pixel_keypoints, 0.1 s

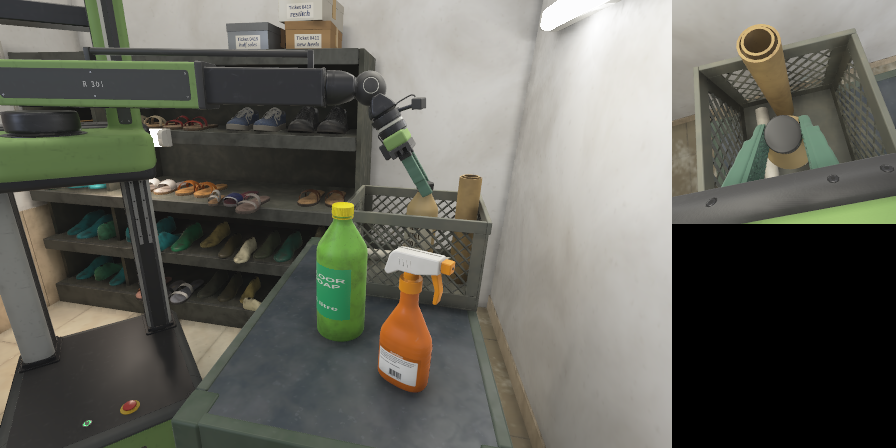R 207 -83 824, 52 85 13, -28 31 -91, 36. Camera 425, 1 -94 -33

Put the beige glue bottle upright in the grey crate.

R562395511588460491586464532
